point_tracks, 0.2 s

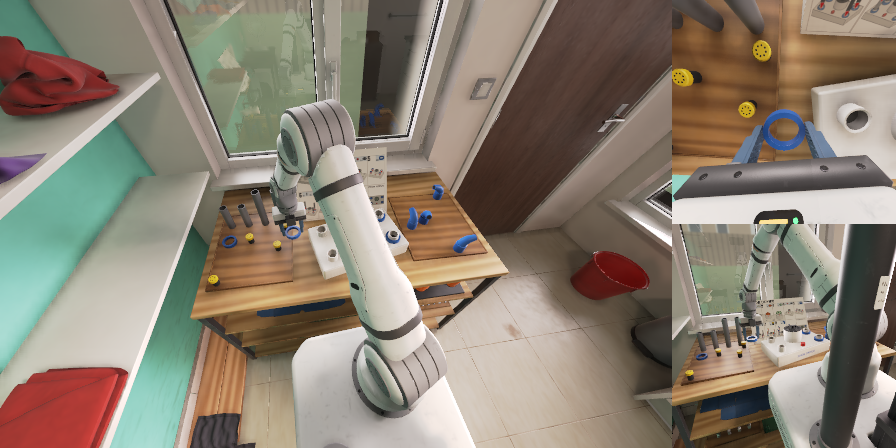R -167 26 864, -2 66 75, 96 -20 20, 58. Base. Head -12 49. Camera 790, 0 -66 -75
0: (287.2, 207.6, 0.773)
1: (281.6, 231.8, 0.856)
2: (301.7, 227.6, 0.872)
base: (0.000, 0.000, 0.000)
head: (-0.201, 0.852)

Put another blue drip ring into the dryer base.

0: (304.0, 201.8, 0.774)
1: (298.6, 226.5, 0.858)
2: (315.3, 222.4, 0.872)
